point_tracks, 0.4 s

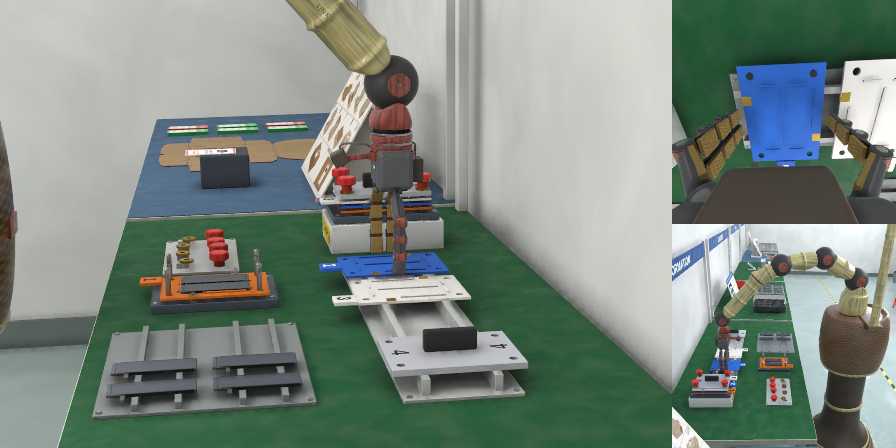R 86 59 1737, 1 97 22, 12 22 -97, 128. Base. Camera 1277, -2 -97 -22
0: (390.5, 184.9, 1.710)
1: (383.1, 249.3, 1.808)
2: (398.8, 273.5, 1.665)
base: (0.000, 0.000, 0.000)

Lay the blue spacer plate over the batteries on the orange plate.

0: (390.6, 184.9, 1.710)
1: (384.3, 251.0, 1.798)
2: (397.6, 271.5, 1.676)
